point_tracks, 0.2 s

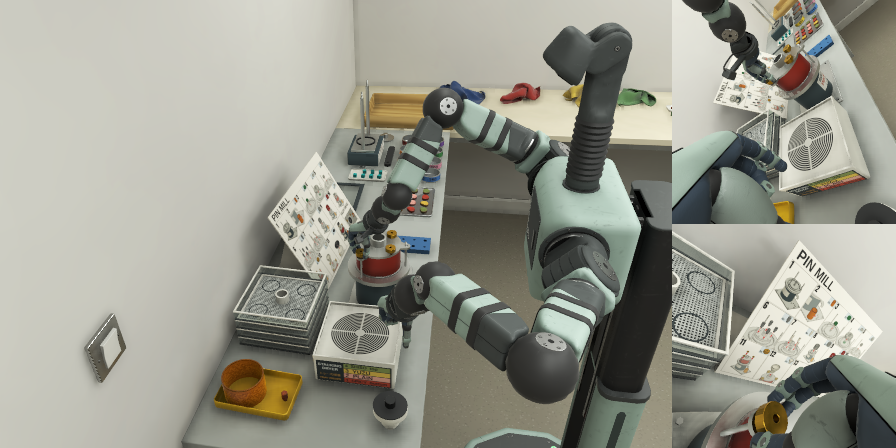R 66 74 1528, 6 83 56, -57 -43 70, 23, tips 12 20 105, 20 55 105, 4 55 105, -8 36 47. L 127 216 1161, 5 83 55, 31 51 -80, 41, tips 13 -2 104, 12 -76 106, 5 -37 63, -8 -34 56. Base. Camera 1118, -5 -83 -55
0: (357.8, 213.0, 1.461)
1: (364.4, 254.3, 1.513)
2: (354.8, 246.9, 1.543)
3: (0.012, 0.020, 0.105)
4: (0.020, 0.055, 0.105)
5: (0.004, 0.055, 0.105)
6: (-0.008, 0.036, 0.047)
10: (397.7, 283.5, 1.095)
11: (403.3, 339.3, 1.136)
12: (391.5, 319.5, 1.185)
13: (0.013, -0.002, 0.104)
14: (0.012, -0.076, 0.106)
15: (0.005, -0.037, 0.063)
16: (-0.008, -0.034, 0.056)
base: (0.000, 0.000, 0.000)

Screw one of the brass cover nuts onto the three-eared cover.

0: (357.6, 213.3, 1.461)
1: (365.2, 254.2, 1.514)
2: (353.7, 247.4, 1.542)
3: (0.013, 0.020, 0.105)
4: (0.020, 0.057, 0.105)
5: (0.004, 0.057, 0.105)
6: (-0.008, 0.035, 0.047)
10: (397.8, 283.6, 1.094)
11: (403.3, 339.4, 1.136)
12: (391.5, 319.5, 1.185)
14: (0.013, -0.075, 0.106)
16: (-0.008, -0.034, 0.055)
